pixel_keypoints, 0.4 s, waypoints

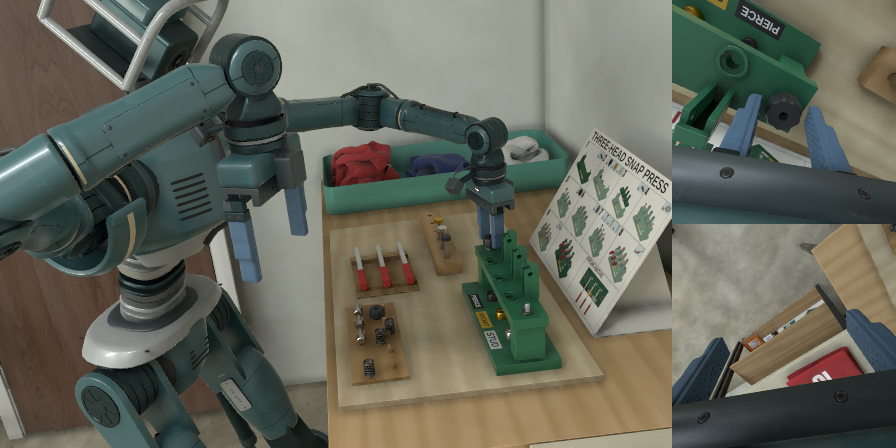R -69 26 800, 12 91 39, 38 -40 83, 110. L 308 26 1380, 12 91 38, -29 -34 90, 41. Base. Camera 735, -12 -91 -39

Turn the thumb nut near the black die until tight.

R423384500 L650434500650515487655520513 B500500500
